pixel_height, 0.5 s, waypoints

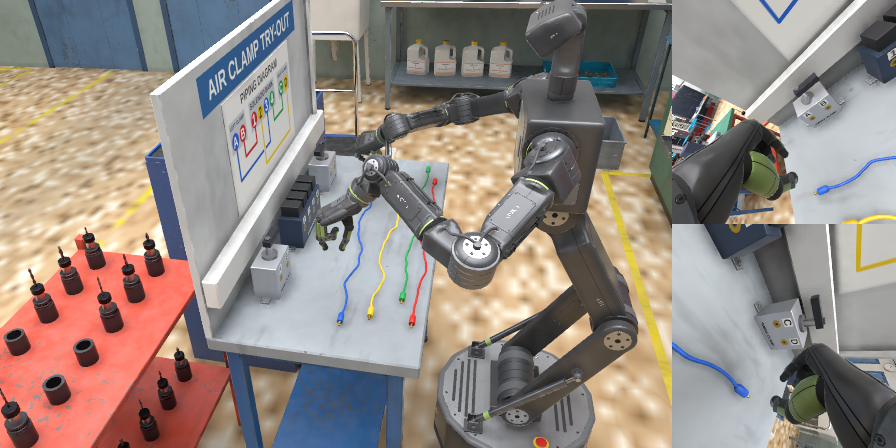R 74 900 1740, 13 82 56, -97 0 22, 13, tips 15 27 124, 15 66 125, 6 44 74, -10 40 66, -21 39 60. L -40 803 1119, -5 99 -16, 100 3 -7, 13, tips 15 -27 124, 15 -66 125, 6 -44 75, -10 -40 67, -21 -39 60. Base. Camera 996, -2 55 83, 100 4 0

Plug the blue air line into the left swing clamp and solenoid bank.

R368163080500500500501t500499500i500501500m500500500r500500500l500500500 L336288086450517504501t500500500i500500500m500500500r500500499l501500500 B500500500
